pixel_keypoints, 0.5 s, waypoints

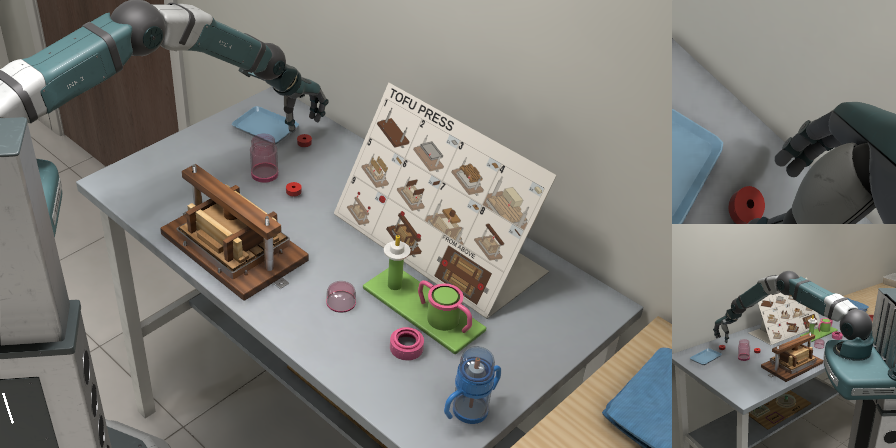R -74 -236 2240, -2 76 65, 71 -44 54, 52, tips 15 13 124, 21 80 125, 4 80 125. Base. Camera 2137, 1 -76 -65

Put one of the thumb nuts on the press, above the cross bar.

R466293508454369507479349508t500500500i500500500m500500500 B500500500
